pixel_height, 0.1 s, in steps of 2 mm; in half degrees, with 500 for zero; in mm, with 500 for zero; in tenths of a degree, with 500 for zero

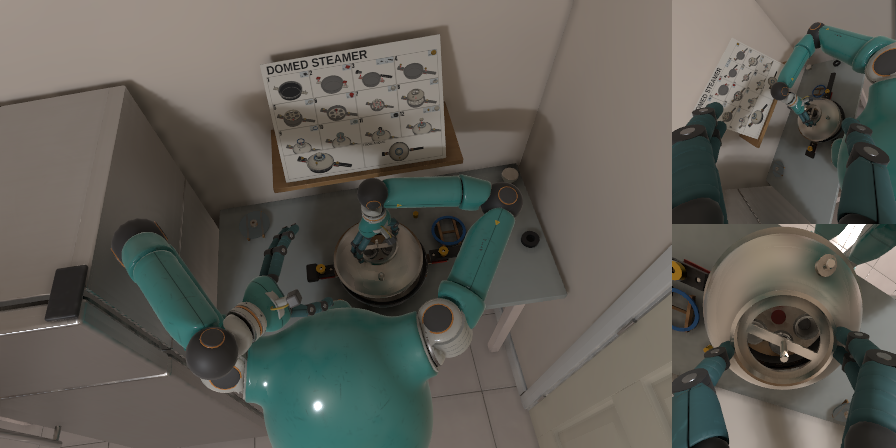R -29 1143 630, -1 100 -2, -82 -2 -57, 108, tips 0 -63 146, 12 62 147, -12 62 147. L -143 744 369, 48 45 75, 36 68 -64, 126, tips 0 75 145, 12 -74 147, -12 -74 147. Base. Camera 2178, -10 85 52, 99 12 0

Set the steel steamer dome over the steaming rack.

R379247504500500499485t500521502i500483502m500483502 L306267717 B500500500
